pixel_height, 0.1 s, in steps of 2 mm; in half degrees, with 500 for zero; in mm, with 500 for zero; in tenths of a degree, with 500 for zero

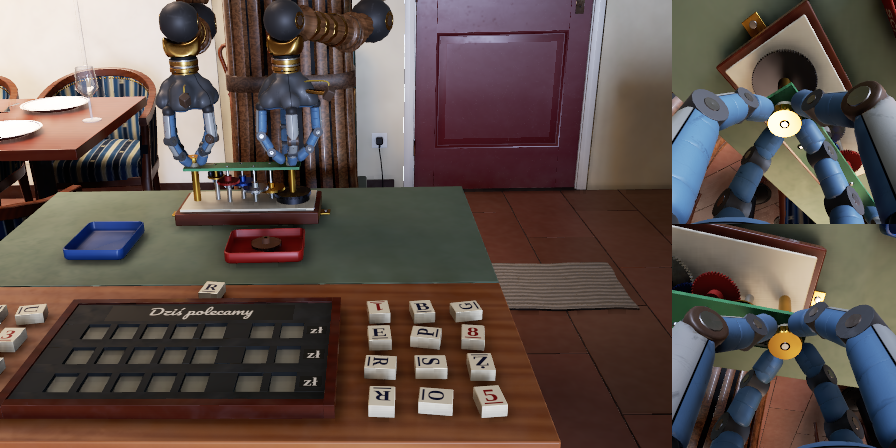R -322 440 1513, 0 100 0, -81 0 58, 24, tips 0 -22 179, 22 -4 179, 6 22 178, -20 5 177. L -110 441 1505, 0 100 0, 16 0 -99, 24, tips 0 22 179, 20 -6 178, -7 -21 179, -22 6 178. Base. Camera 1337, -1 37 93, 100 3 0

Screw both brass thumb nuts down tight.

R192155449500502500502t500499499i501501499m500502499r498500499 L290153448500503500502t500501499i501501499m500498499r498499499 B500500500
